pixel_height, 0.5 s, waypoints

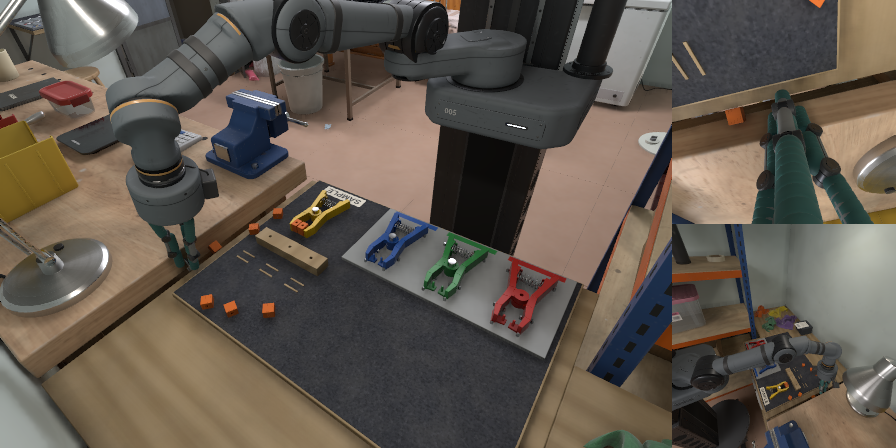R -299 501 511, -14 98 11, -14 9 -99, 15. Base. Camera 529, -4 65 76, 100 7 0

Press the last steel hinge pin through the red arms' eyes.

R189261018500500500500 B500500500
